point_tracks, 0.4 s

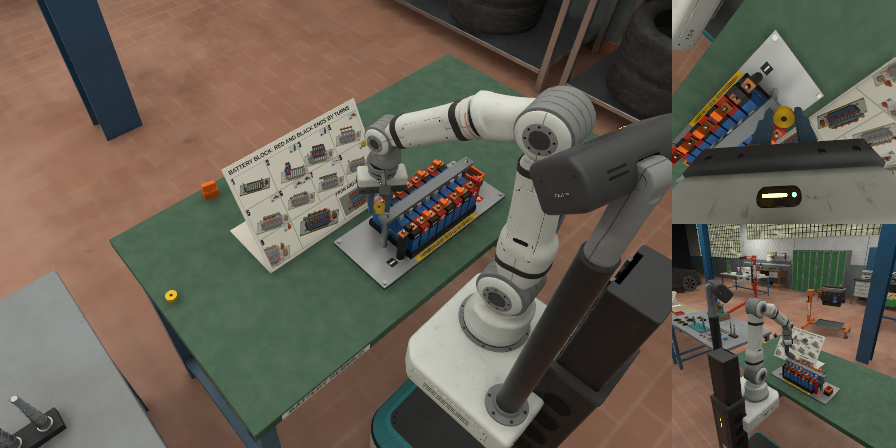R 104 -41 1270, 0 65 76, -100 7 -6, 29. Base. Camera 1117, -1 -65 -76
0: (381.2, 170.2, 1.179)
1: (387.9, 205.6, 1.271)
2: (367.9, 206.8, 1.268)
base: (0.000, 0.000, 0.000)

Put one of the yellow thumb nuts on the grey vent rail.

0: (390.0, 169.4, 1.188)
1: (394.1, 203.8, 1.282)
2: (378.5, 206.2, 1.277)
